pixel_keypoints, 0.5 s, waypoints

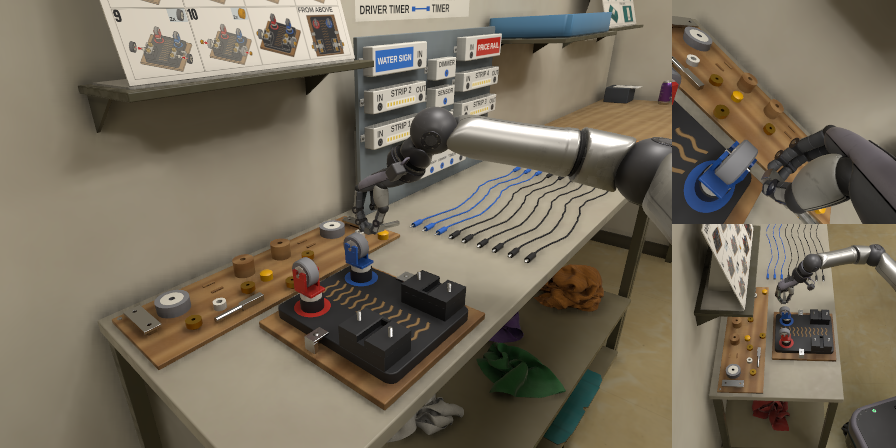R 59 4 785, -5 95 32, -71 -26 65, 7, tips 12 30 104, 20 50 105, 5 50 105, -8 36 47. Base. Camera 426, -5 -91 -40

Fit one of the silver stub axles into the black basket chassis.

R605438345597559342585553339t502521492i498489496m499489495r500500500 B500500500
